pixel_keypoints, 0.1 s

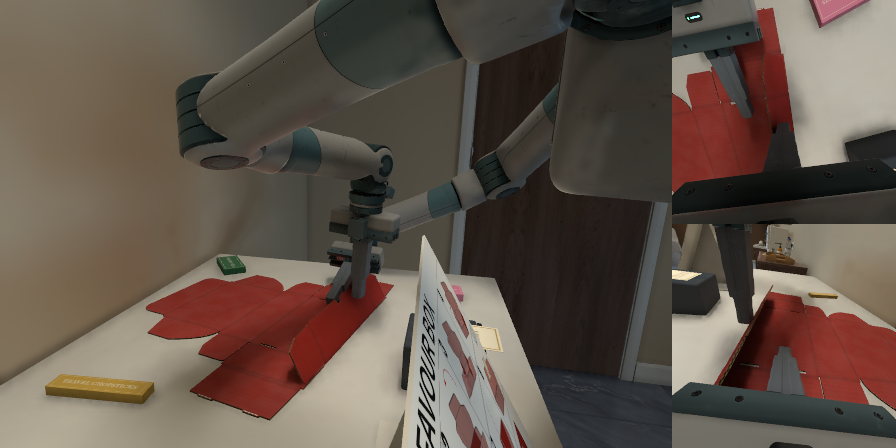R -8 164 932, -40 59 -70, -90 -12 41, 0. L 45 135 857, -7 96 26, 90 17 -40, 0. Base. Camera 393, 2 -97 -23

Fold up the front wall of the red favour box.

R516566501501624504493621504 L549522456542610464530603466 B500500500
